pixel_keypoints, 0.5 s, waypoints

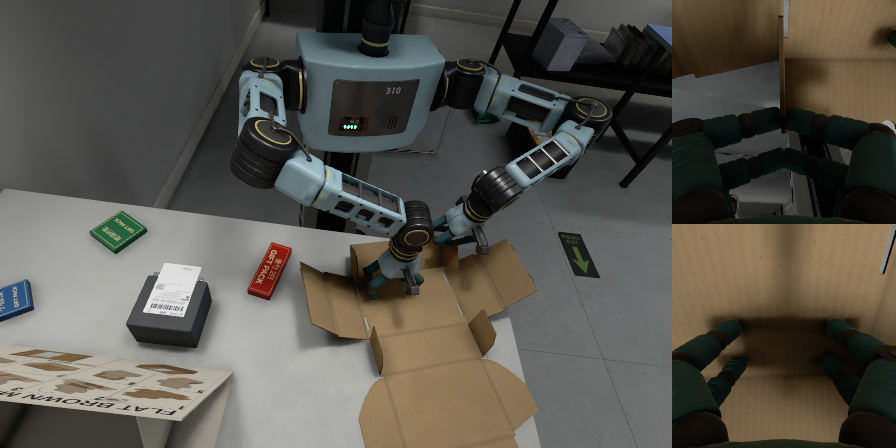R 123 144 898, -11 65 75, -97 9 -22, 69, tips 19 -43 129, 19 42 129, -19 42 129, -19 -43 129. L 264 38 939, -22 48 85, -96 6 -28, 0, tips 19 5 108, 19 -7 108, -19 -5 106, -19 5 107. Base. Camera 770, 11 -65 -75

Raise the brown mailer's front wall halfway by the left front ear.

R562551511567592510534599511t500499500i500497500m500498501r500500501 L644529460610544475617543475t500487489i500519481m500517483r500483482 B500500500
